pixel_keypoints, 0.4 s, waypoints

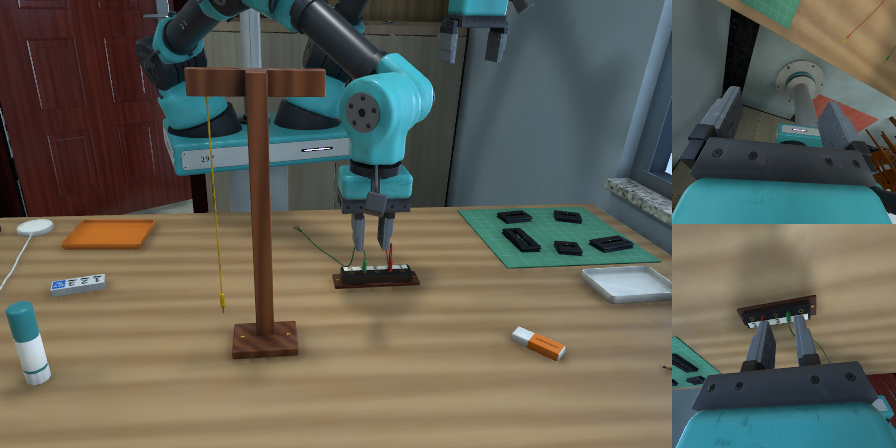R 51 20 731, -3 91 42, -99 3 -12, 26. L 254 -318 947, -3 91 42, -92 13 -36, 94. Camera 408, 3 -91 -42

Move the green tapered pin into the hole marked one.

R533444524540555521518557523 L642145500
